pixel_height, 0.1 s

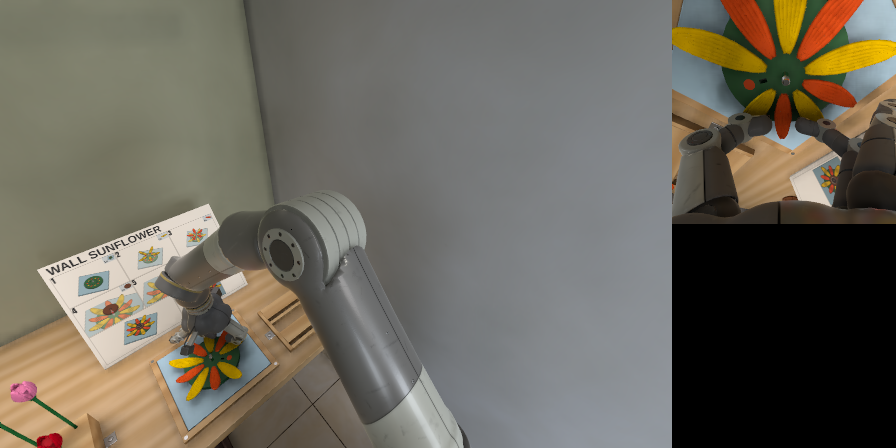R -316 715 434, 0 99 12, -99 -2 17, 28, tips 0 -27 158, 30 122 160, 0 24 160, -30 122 160. Base. Camera 751, 0 60 80, 100 0 0

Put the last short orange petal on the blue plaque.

R220336039t500500500i500504497m500500500r500503497 B500500500
